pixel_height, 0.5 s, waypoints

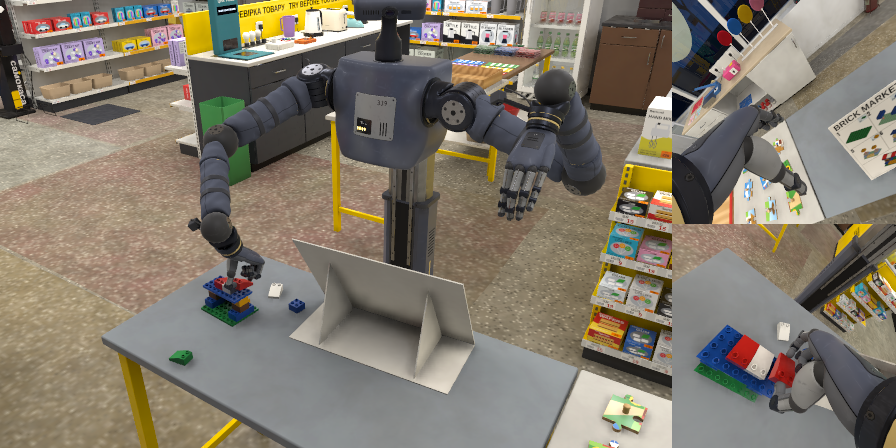R -262 814 1256, -10 99 -11, 60 15 78, 26, tips 17 19 107, 16 76 108, 6 45 63, -10 43 56, -22 42 51. L 336 464 1000, 0 100 0, 57 0 82, 96, tips 15 12 123, 21 -106 124, 4 -106 125, -13 -107 122, -28 -104 102. Base. Camera 907, -1 45 89, 100 2 0

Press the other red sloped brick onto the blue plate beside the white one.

R241290077500500500485t501513497i502486494m500500500r500500500l501499501 L515199443 B500500500
